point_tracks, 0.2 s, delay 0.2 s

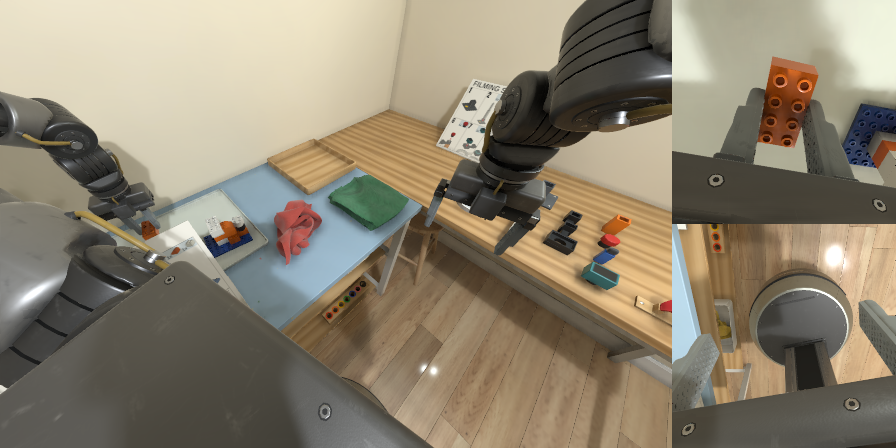R 228 15 401, 0 67 74, 84 40 -36, 110. L -522 8 621, -1 67 75, 84 -40 36, 30. Base. Camera 570, 0 -67 -74
0: (499.0, 175.9, 0.312)
1: (426.6, 217.2, 0.424)
2: (503.1, 247.2, 0.377)
10: (115.3, 192.9, 0.532)
11: (157.0, 222.4, 0.630)
12: (136.1, 229.8, 0.612)
base: (0.000, 0.000, 0.000)

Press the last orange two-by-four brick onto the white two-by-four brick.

0: (499.1, 175.9, 0.312)
1: (426.6, 217.2, 0.424)
2: (503.1, 247.2, 0.377)
10: (160.0, 179.4, 0.524)
11: (189.6, 213.6, 0.617)
12: (181.6, 216.5, 0.609)
